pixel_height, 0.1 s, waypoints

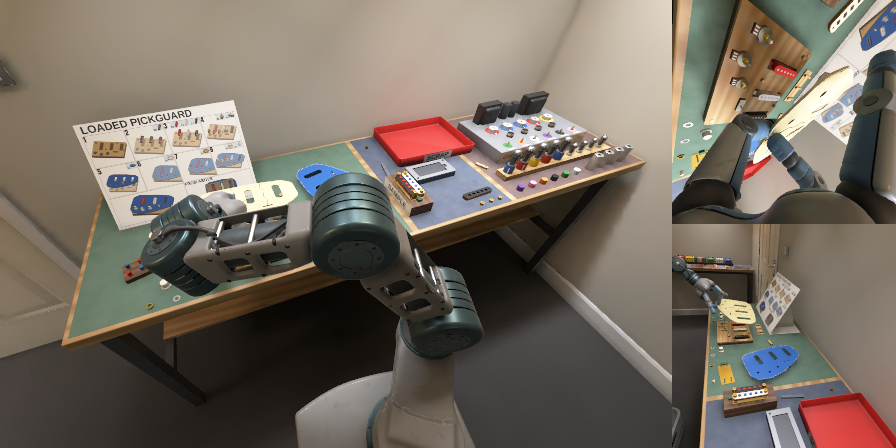R -235 487 483, -7 67 74, -6 -74 67, 0, tips 0 -16 158, 124 0 138, 0 -13 130, -124 0 139. Base. Head -13 47. Camera 647, 0 73 69, 100 0 0

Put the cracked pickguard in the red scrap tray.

R235216160501500499500t500533478i500500500m500488489r500500500 B506500416
